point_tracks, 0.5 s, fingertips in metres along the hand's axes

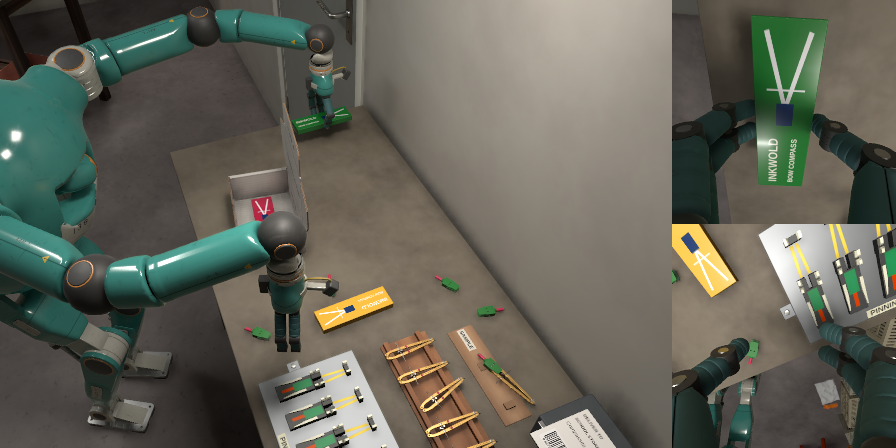R -78 179 1010, 1 69 72, -3 72 -69, 63, tips 0 -41 146, 12 40 147, -12 40 147. L -37 -293 1568, 1 69 72, 40 66 -64, 45, tips 0 31 145, 12 -31 146, -12 -31 146. Base. Camera 986, -1 -69 -72
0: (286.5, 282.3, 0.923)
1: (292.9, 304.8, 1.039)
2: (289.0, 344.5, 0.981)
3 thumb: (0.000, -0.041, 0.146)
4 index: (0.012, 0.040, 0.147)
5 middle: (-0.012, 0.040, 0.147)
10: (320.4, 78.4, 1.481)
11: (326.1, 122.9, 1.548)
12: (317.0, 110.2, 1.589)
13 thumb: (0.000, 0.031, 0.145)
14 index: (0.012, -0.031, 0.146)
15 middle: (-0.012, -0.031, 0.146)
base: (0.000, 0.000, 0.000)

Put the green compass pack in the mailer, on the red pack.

0: (286.4, 282.3, 0.923)
1: (292.9, 304.8, 1.039)
2: (289.0, 344.6, 0.981)
4 index: (0.012, 0.040, 0.146)
10: (294.9, 57.8, 1.410)
11: (298.8, 104.3, 1.480)
12: (296.7, 93.6, 1.514)
13 thumb: (0.000, 0.017, 0.142)
14 index: (0.012, -0.019, 0.144)
15 middle: (-0.012, -0.019, 0.144)
